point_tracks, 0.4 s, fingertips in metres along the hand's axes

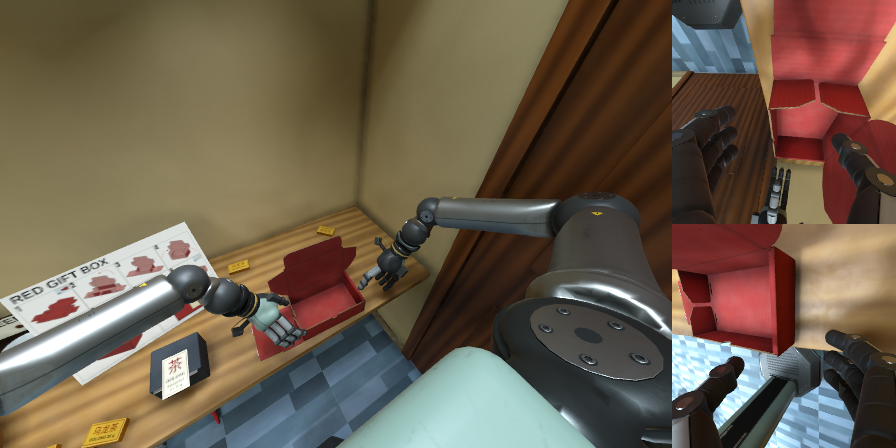R 122 198 768, -44 76 48, 76 3 65, 84, tips 0 -51 145, 23 50 146, 0 50 147, -23 50 147. L -133 275 671, 50 51 70, -42 -56 71, 98, tips 0 60 145, 23 -56 147, 0 -56 147, -23 -57 147. Base. Camera 1550, 0 -75 -66
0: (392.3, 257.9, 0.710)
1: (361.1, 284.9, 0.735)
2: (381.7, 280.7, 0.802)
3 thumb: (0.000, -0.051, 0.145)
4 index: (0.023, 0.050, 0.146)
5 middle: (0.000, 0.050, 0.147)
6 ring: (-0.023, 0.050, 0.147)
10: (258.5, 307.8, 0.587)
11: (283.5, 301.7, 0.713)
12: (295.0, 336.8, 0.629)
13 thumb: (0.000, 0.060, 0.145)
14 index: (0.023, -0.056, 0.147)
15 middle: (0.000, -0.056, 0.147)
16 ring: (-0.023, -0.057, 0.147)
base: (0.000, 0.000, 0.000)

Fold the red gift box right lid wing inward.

0: (392.3, 257.8, 0.711)
1: (361.2, 284.8, 0.735)
2: (381.8, 280.6, 0.803)
3 thumb: (0.000, -0.050, 0.145)
5 middle: (0.000, 0.051, 0.147)
10: (293.9, 299.5, 0.600)
11: (305.4, 300.4, 0.725)
12: (319.9, 333.5, 0.643)
13 thumb: (0.000, 0.058, 0.145)
14 index: (0.023, -0.056, 0.146)
16 ring: (-0.023, -0.056, 0.147)
